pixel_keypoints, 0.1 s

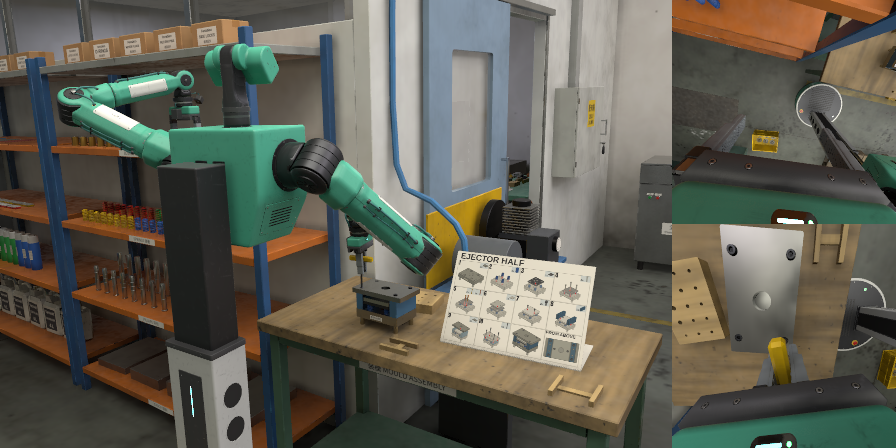R 89 155 1956, 8 98 19, -44 21 -87, 15. L -531 -295 2043, 4 98 21, 82 9 -57, 110. Base. Camera 773, -4 -98 -22

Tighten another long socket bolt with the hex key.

R523513500526563497524566503 L348324500363375500339375500 B500500500
